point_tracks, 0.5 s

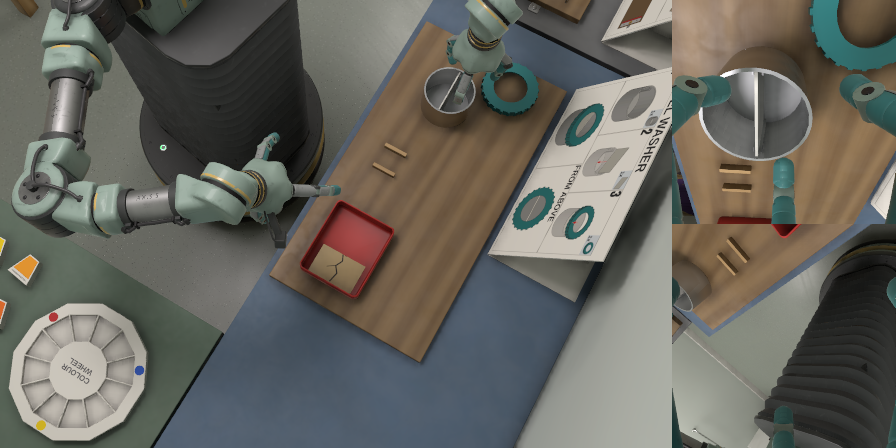R -80 -72 1241, 34 -12 93, -93 -18 32, 142, tips 0 -82 147, 71 41 147, -71 41 147. L 263 -290 1415, 1 28 96, 100 -8 2, 83, tips 0 51 147, 42 -24 147, -42 -25 147. Base. Camera 1397, 0 -28 -96
0: (258.3, 186.8, 1.129)
1: (332.3, 189.3, 1.215)
2: (247.2, 174.5, 1.266)
3: (0.000, -0.082, 0.147)
4: (0.071, 0.041, 0.147)
5: (-0.071, 0.041, 0.147)
10: (479.5, 44.9, 1.299)
11: (493.9, 74.2, 1.416)
12: (442.1, 78.4, 1.414)
13: (0.000, 0.051, 0.147)
14: (0.042, -0.024, 0.147)
15: (-0.042, -0.025, 0.147)
base: (0.000, 0.000, 0.000)

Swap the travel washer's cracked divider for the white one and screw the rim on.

0: (258.2, 186.9, 1.129)
1: (332.2, 189.3, 1.215)
2: (247.1, 174.5, 1.266)
5: (-0.071, 0.040, 0.147)
10: (520.0, 36.1, 1.302)
11: (509.4, 34.1, 1.438)
12: (501.3, 102.9, 1.397)
13: (0.000, 0.075, 0.146)
14: (0.065, -0.037, 0.146)
15: (-0.065, -0.038, 0.146)
